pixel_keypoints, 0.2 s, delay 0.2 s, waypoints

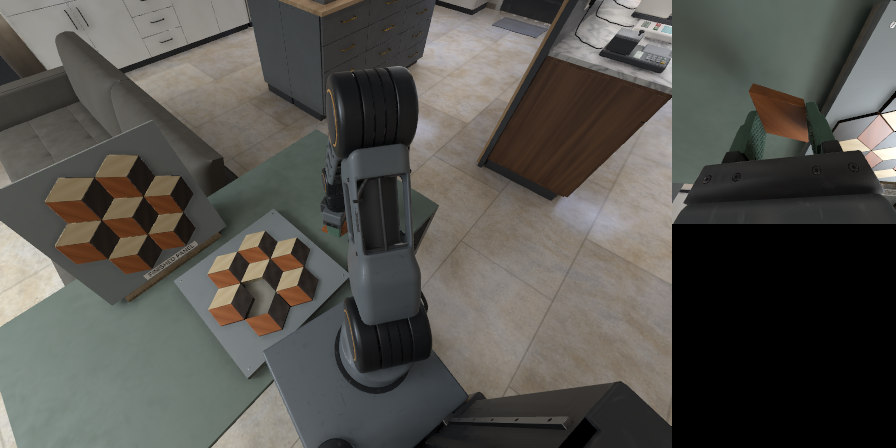R 7 1 829, 1 57 82, -38 76 -53, 51. Base. Camera 1600, 0 -57 -82

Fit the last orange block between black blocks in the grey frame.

R469492443479517448468542453 B500500500
